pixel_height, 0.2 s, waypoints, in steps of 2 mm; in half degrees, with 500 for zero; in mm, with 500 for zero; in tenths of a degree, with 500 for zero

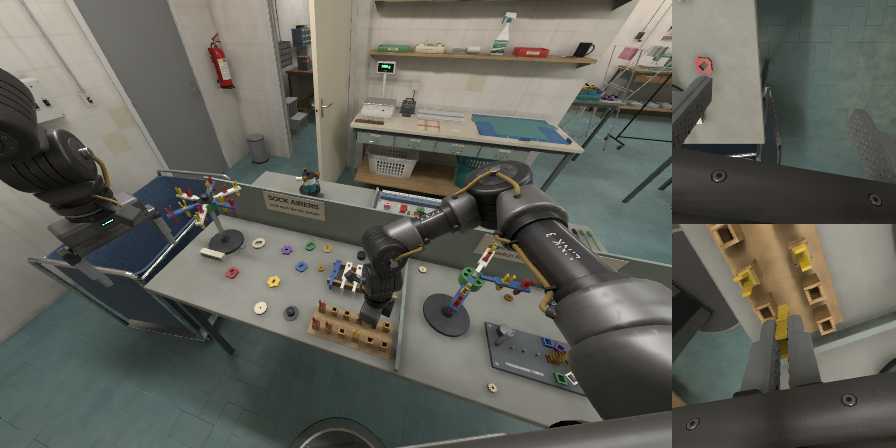R 102 639 283, 0 100 0, 46 0 89, 8. L -391 354 279, 0 100 0, -51 0 -86, 110. Base. Camera 1624, 0 69 73, 100 0 0

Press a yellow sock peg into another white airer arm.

R365282496500574500492 L139256635500501500500 B500500499
